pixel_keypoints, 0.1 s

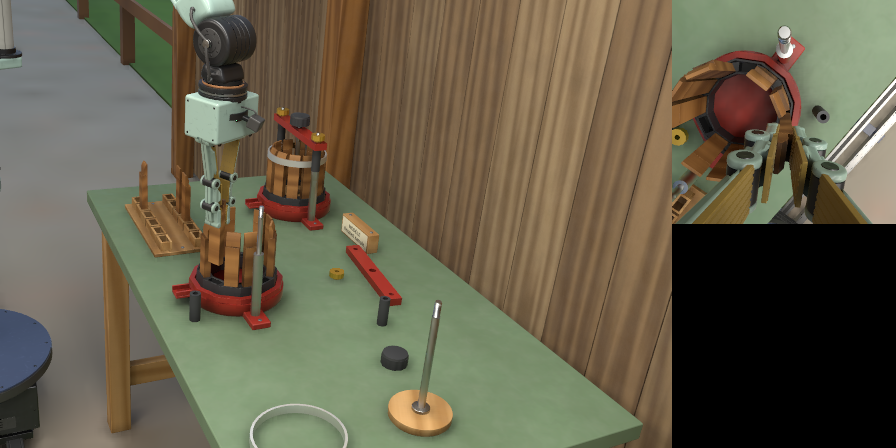R -232 -21 1534, -10 91 41, -55 29 -78, 13. Base. Camera 832, 9 -91 -40

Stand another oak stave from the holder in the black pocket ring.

R383420510384502506378506512 B500500500
